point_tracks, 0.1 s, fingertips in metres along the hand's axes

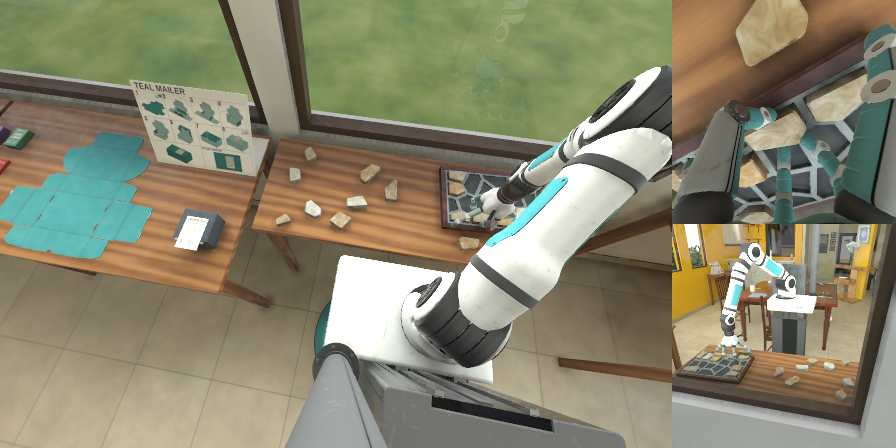R 524 -27 942, 0 39 92, 2 -92 39, 39, tips 0 -28 146, 110 -36 130, 17 23 146, -15 20 147, -112 -37 129. Base. Camera 895, 0 -39 -92
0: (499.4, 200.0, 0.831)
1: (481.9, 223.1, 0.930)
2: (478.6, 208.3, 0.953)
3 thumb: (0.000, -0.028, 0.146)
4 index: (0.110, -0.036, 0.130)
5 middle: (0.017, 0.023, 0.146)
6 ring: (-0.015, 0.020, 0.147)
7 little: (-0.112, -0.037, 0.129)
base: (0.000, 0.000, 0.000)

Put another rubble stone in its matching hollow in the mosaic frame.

0: (499.2, 200.0, 0.831)
1: (481.2, 221.3, 0.933)
2: (478.8, 210.2, 0.951)
3 thumb: (0.000, -0.024, 0.145)
5 middle: (0.014, 0.020, 0.145)
6 ring: (-0.012, 0.016, 0.146)
7 little: (-0.111, -0.036, 0.130)
